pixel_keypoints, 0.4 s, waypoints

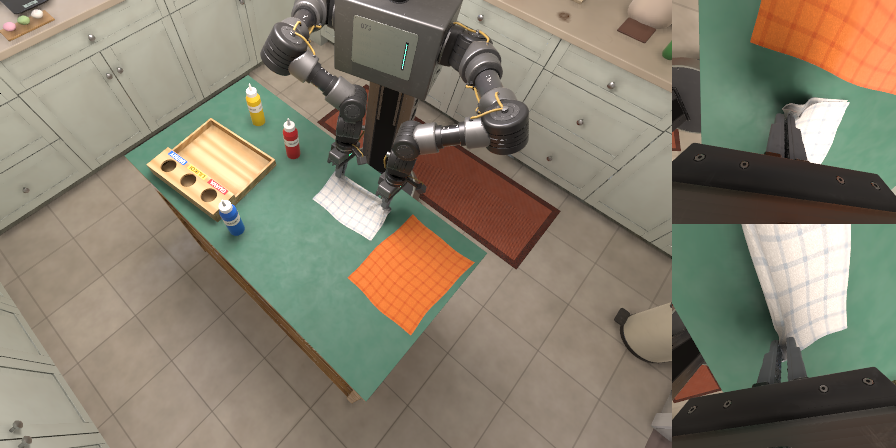R 15 -178 1268, -12 57 81, -64 58 -51, 9. L 165 -67 1212, -12 57 81, -64 58 -50, 2. Base. Camera 1093, 1 -46 -89

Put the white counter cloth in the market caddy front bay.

R506341387497391381494395382 L560394381544444377547442376 B500500500
